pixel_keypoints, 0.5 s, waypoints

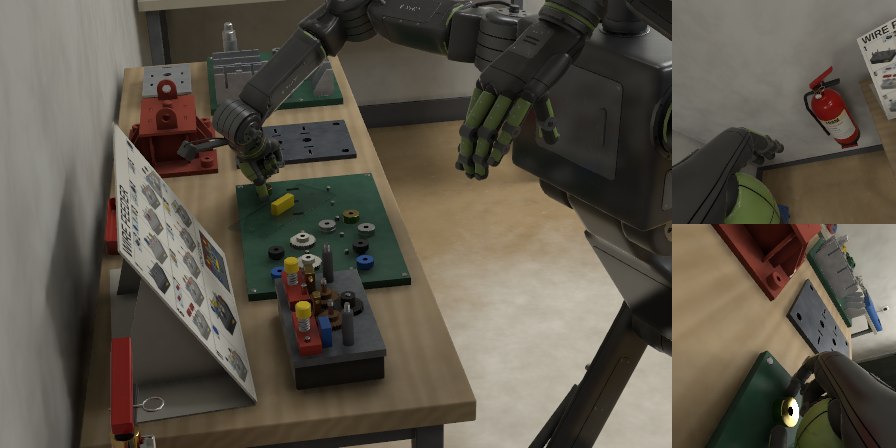R -129 -55 2002, 33 82 46, -11 -45 88, 20, tips 17 23 106, 17 70 108, 6 45 63, -10 43 56, -22 42 51. L 188 -82 1168, 4 88 47, 85 -28 45, 96, tips 15 12 123, 21 -106 124, 4 -106 125, -13 -107 122, -28 -104 102. Base. Camera 1766, -4 -88 -47

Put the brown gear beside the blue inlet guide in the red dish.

R404328484428419486427408484t500500500i500500500m500498509r500499506l500498505 L675227500711366500629406500 B500500500
